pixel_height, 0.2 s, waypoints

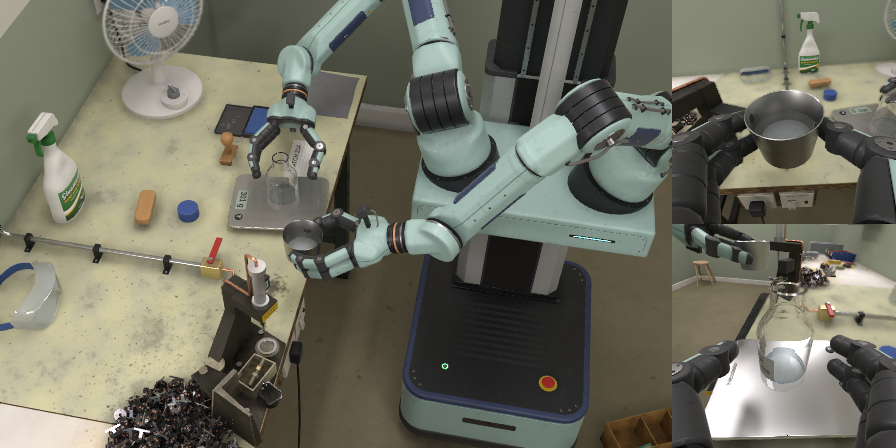R -127 1387 1454, -11 35 -93, -99 1 12, 105, tips 0 -64 176, 15 62 178, -15 64 178. L -69 1324 1172, -93 31 19, 20 1 98, 65, tips 0 46 176, 15 -44 178, -15 -40 178. Camera 1476, -1 73 68, 100 1 0

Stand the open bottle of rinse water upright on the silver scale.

R286134145500500500503t500499500i500502500m500502500 L304239177500500500486t500464490i500531493m500530492
